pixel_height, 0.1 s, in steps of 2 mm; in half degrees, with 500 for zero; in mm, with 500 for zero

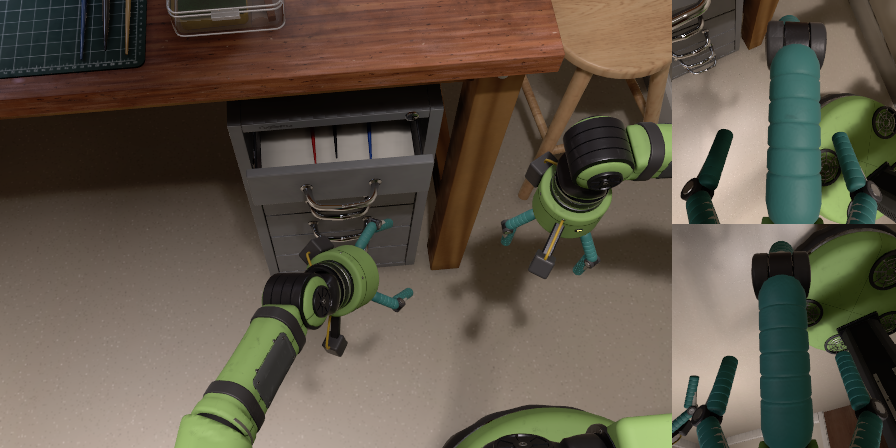R 264 931 404, 0 100 0, 100 0 8, 102. L 41 982 393, 46 73 50, 84 -54 0, 102. Camera 1647, -2 91 42, 100 2 0

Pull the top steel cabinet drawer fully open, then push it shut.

R547237358 L371249320520483495500
